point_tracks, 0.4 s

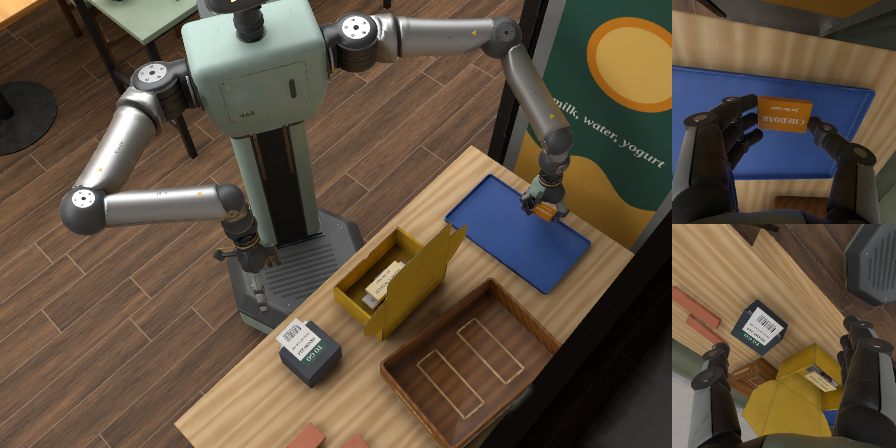R -172 148 1612, 22 71 67, 1 -69 72, 126, tips 0 -75 145, 23 74 147, 0 74 147, -23 74 147. L 585 -36 1834, 15 54 83, 74 49 -46, 56, tips 0 36 145, 23 -37 147, 0 -38 147, -23 -32 146. Base. Camera 1646, -5 -52 -85
0: (250.8, 250.0, 1.531)
1: (262.9, 306.0, 1.559)
2: (267.9, 261.3, 1.665)
3: (0.000, -0.075, 0.145)
4: (0.023, 0.074, 0.147)
5: (0.000, 0.074, 0.147)
6: (-0.023, 0.074, 0.147)
10: (547.9, 185.2, 1.735)
11: (554.8, 216.9, 1.817)
12: (530.8, 203.9, 1.851)
13: (0.000, 0.036, 0.145)
14: (0.023, -0.037, 0.147)
15: (0.000, -0.038, 0.147)
16: (-0.023, -0.032, 0.146)
base: (0.000, 0.000, 0.000)

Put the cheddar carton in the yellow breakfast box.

0: (251.1, 250.4, 1.531)
1: (263.3, 306.4, 1.559)
2: (268.2, 261.6, 1.664)
3: (0.000, -0.074, 0.145)
4: (0.023, 0.073, 0.147)
5: (0.000, 0.073, 0.147)
6: (-0.023, 0.073, 0.147)
10: (544.7, 184.9, 1.733)
11: (549.7, 215.6, 1.818)
12: (530.3, 205.1, 1.846)
13: (0.000, 0.030, 0.144)
14: (0.023, -0.033, 0.146)
15: (0.000, -0.033, 0.146)
